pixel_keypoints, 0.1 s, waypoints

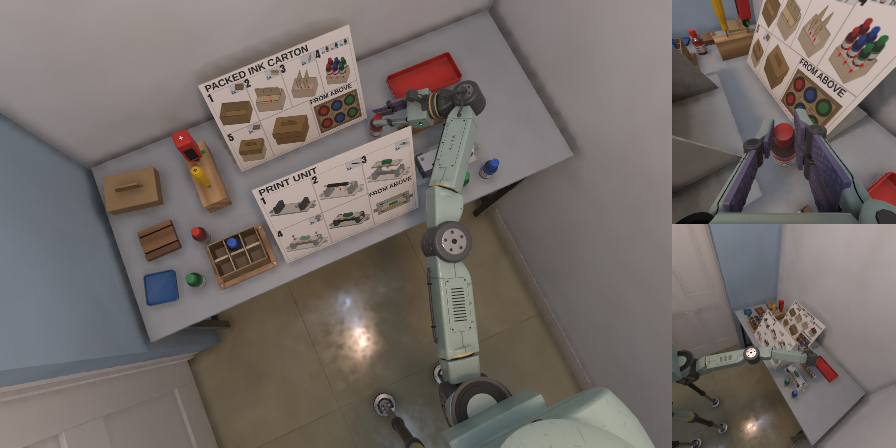R 123 -296 1245, -83 4 56, 10 -97 23, 23. Base. Camera 1295, 0 -22 -97

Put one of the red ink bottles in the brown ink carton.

R586314460545333464545321461 B500500500
